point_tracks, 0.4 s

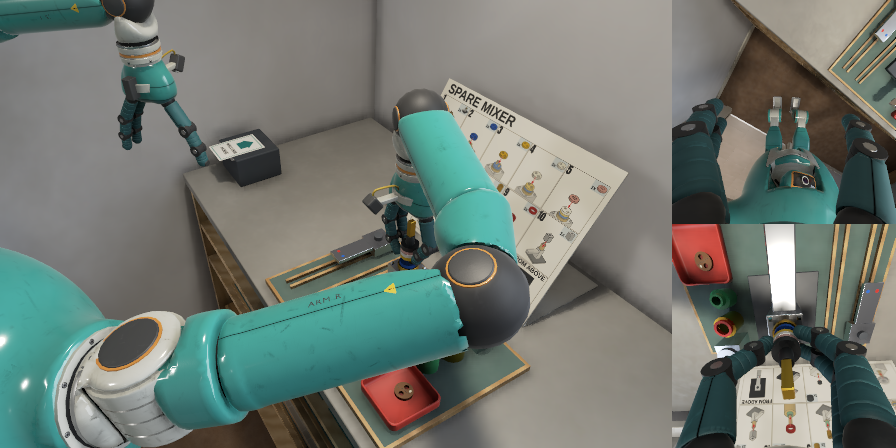R 118 41 845, 3 78 62, -49 -53 69, 20, tips 0 -19 145, 12 18 147, -12 19 147. L -278 -125 864, 3 78 62, 89 26 -37, 126, tips 0 75 145, 12 -74 147, -12 -74 147. Base. Camera 714, -3 -78 -62
0: (414.0, 186.8, 0.770)
1: (416.5, 256.2, 0.831)
2: (401.7, 241.9, 0.859)
3: (0.000, -0.019, 0.145)
4: (0.012, 0.018, 0.147)
5: (-0.012, 0.019, 0.147)
10: (146.1, 76.3, 0.789)
11: (200.1, 156.2, 0.837)
12: (130.6, 137.5, 0.891)
13: (0.000, 0.075, 0.145)
14: (0.012, -0.074, 0.147)
15: (-0.012, -0.074, 0.147)
base: (0.000, 0.000, 0.000)

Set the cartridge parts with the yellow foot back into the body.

0: (413.7, 189.0, 0.773)
1: (413.5, 255.3, 0.838)
2: (404.1, 246.3, 0.856)
3: (0.000, -0.008, 0.141)
4: (0.012, 0.010, 0.144)
5: (-0.012, 0.010, 0.144)
10: (146.1, 76.2, 0.789)
11: (200.1, 156.1, 0.837)
12: (130.6, 137.4, 0.891)
